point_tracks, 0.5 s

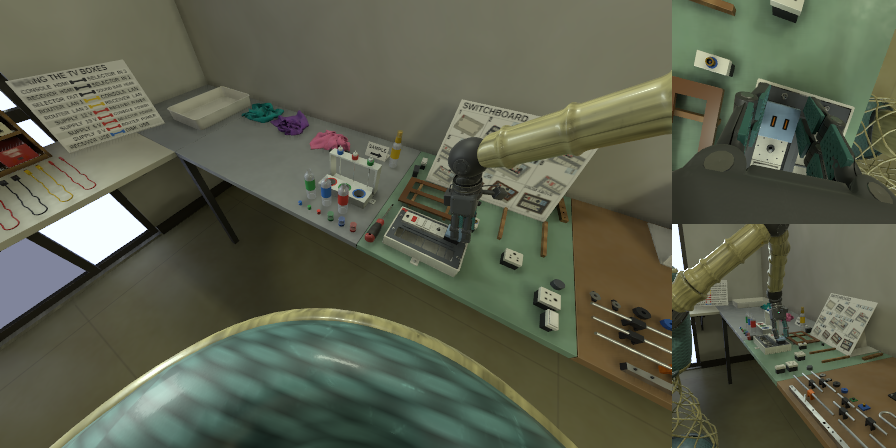R 368 16 652, 29 72 63, -53 67 -52, 43. Base. Camera 602, 0 -63 -77
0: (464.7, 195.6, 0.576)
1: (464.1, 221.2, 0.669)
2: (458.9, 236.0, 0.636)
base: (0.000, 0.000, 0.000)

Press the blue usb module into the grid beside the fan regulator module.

0: (465.7, 196.4, 0.579)
1: (463.7, 223.1, 0.669)
2: (459.4, 235.6, 0.641)
